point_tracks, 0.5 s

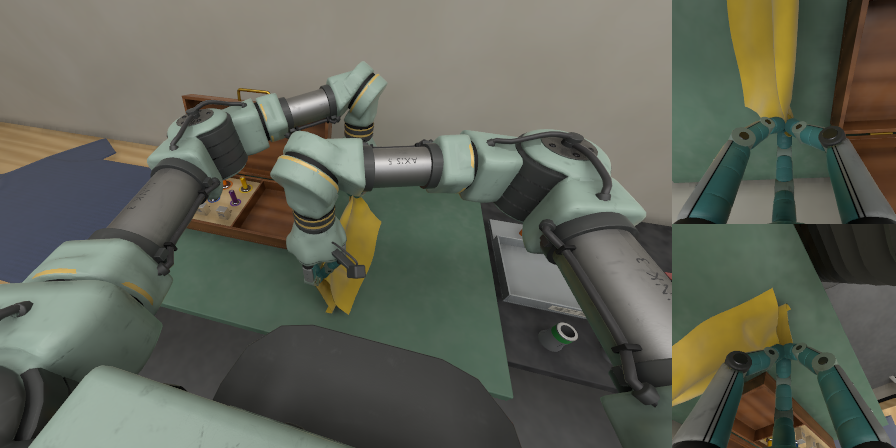R -31 93 489, 0 66 75, -98 15 -14, 0, tips 0 -6 146, 5 2 147, -10 5 146. L 47 -85 650, 0 66 75, -98 16 -14, 1, tips 0 10 147, 8 -3 149, -7 -3 149. Base. Head 15 48. Camera 1387, 0 -66 -75
0: (315.1, 231.5, 0.400)
1: (323.7, 271.2, 0.491)
2: (313.2, 273.1, 0.488)
3: (0.000, -0.006, 0.146)
4: (0.005, 0.002, 0.147)
5: (-0.010, 0.005, 0.146)
10: (356.7, 147.0, 0.560)
11: (349.8, 189.8, 0.648)
12: (357.9, 188.6, 0.651)
13: (0.000, 0.010, 0.147)
14: (0.008, -0.003, 0.149)
15: (-0.007, -0.003, 0.149)
base: (0.000, 0.000, 0.000)
head: (0.255, 0.839)

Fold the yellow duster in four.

0: (307.7, 203.1, 0.352)
1: (320.1, 252.8, 0.443)
2: (305.9, 255.2, 0.440)
3: (0.000, 0.006, 0.138)
4: (-0.014, -0.008, 0.134)
5: (0.007, -0.004, 0.135)
10: (355.6, 119.9, 0.512)
11: (345.9, 170.5, 0.600)
12: (359.4, 168.6, 0.604)
13: (0.000, -0.006, 0.138)
14: (-0.015, 0.008, 0.133)
15: (0.018, 0.010, 0.132)
head: (0.252, 0.839)
